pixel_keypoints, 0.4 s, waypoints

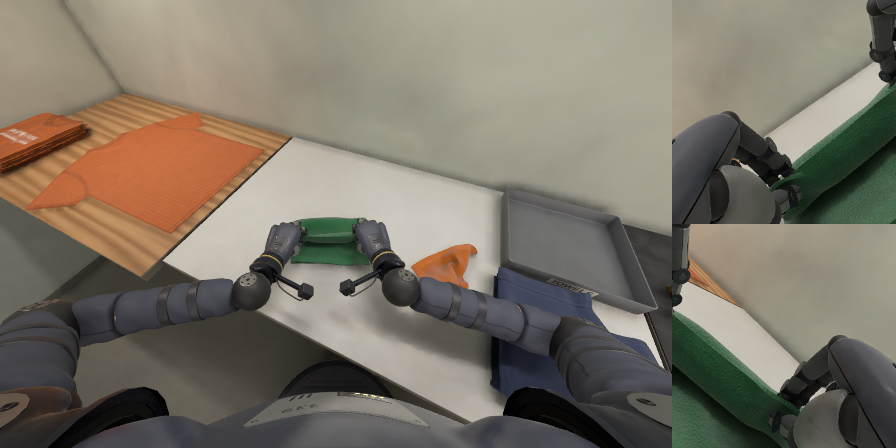R 58 35 633, -17 5 98, -21 -98 1, 2, tips 15 42 123, 16 60 126, 3 58 126, -13 50 122, -28 53 109. L -95 40 628, 17 4 98, -21 98 0, 1, tips 17 -42 123, 20 -60 127, 3 -55 126, -13 -48 122, -27 -50 109. Base. Head 0 52. Camera 567, 0 -62 -78

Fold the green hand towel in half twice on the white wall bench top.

R533525500520525500520518500t505529484i503476491m501488494r500500500l500500500 L449532500464531500465525500t502469483i499525489m501511494r500500500l500500500 B500500500
